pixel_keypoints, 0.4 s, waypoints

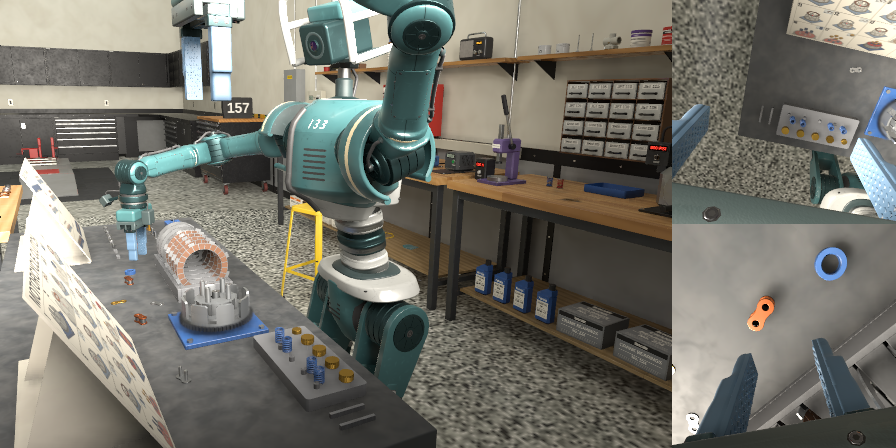R -511 74 1365, -1 97 22, 7 -22 97, 44. L -150 -155 612, -1 97 23, -47 -21 86, 110. Base. Camera 1355, 1 -97 -23

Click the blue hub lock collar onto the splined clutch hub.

R291487545286557546302547543 L365138500 B500500500
